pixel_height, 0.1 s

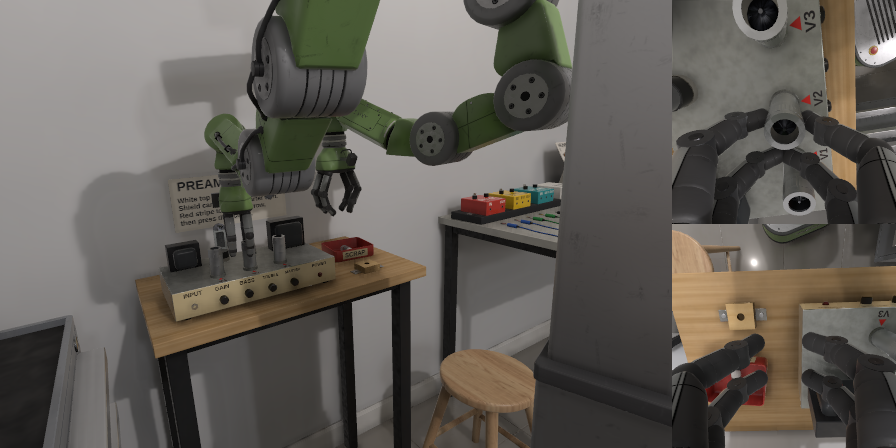R -5 186 949, 0 100 0, -86 0 -51, 31, tips 18 -24 146, 18 23 147, -18 24 146, -18 -23 147. L -230 251 845, 0 100 1, 33 0 -94, 23, tips 18 20 146, 18 -19 146, -18 -6 145, -18 4 145. Base. Camera 366, -1 23 97, 100 5 0

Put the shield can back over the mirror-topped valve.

R336207181500500500499t500500500i500500500m500500500r500501500 L240248114500548500485t500483493i503525490m500523487r500478487 B500500500
